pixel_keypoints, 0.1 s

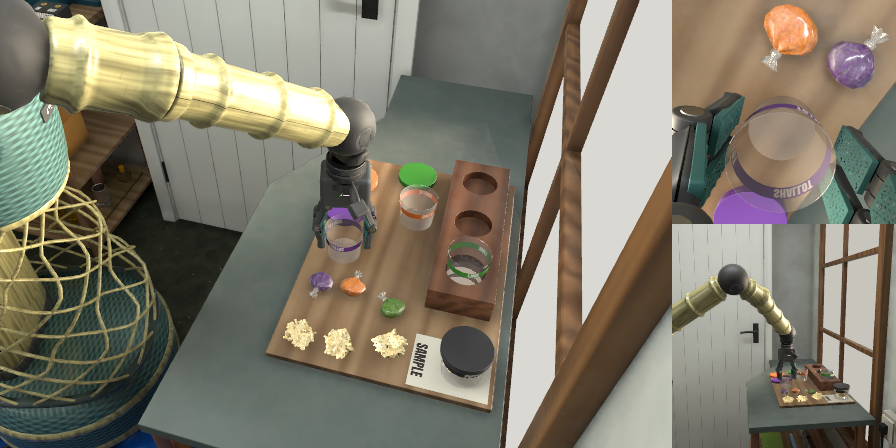R 15 16 1039, 0 70 72, -100 -2 1, 68. Camera 1631, 1 -70 -71

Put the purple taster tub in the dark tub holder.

R519406481541486483494486482
